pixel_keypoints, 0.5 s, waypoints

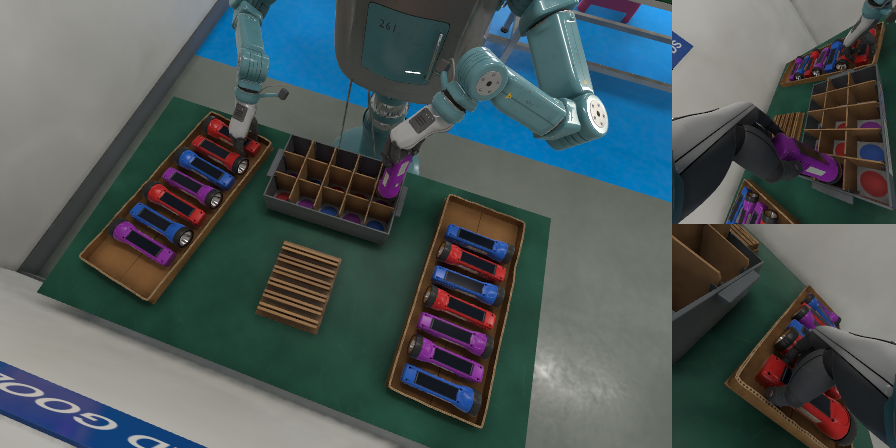R -252 -228 978, -4 38 93, -49 80 -35, 24, tips 15 20 125, 15 74 126, 6 43 74. L 136 -139 727, -4 44 90, 89 -39 24, 21, tips 16 -23 124, 16 -73 125, 6 -45 63. Base. Camera 1642, 5 -38 -93

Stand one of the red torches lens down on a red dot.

R400327466413366467407376472t501505499i500494499m500500494 L573354526565408519555414524t501484496i502515497m500501501 B500500500
